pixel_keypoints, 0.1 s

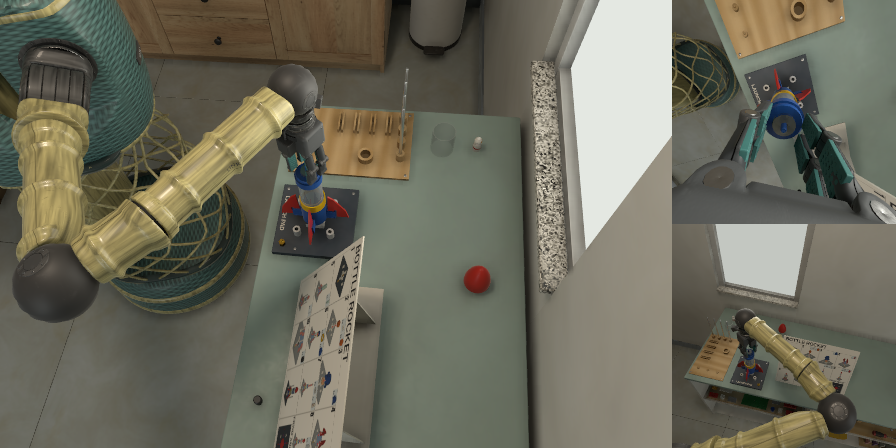R -61 -122 1192, 6 47 88, 75 56 -35, 42. Base. Camera 1236, -6 -47 -88

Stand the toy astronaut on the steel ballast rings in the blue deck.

R462350485458392487480416486 B500500500
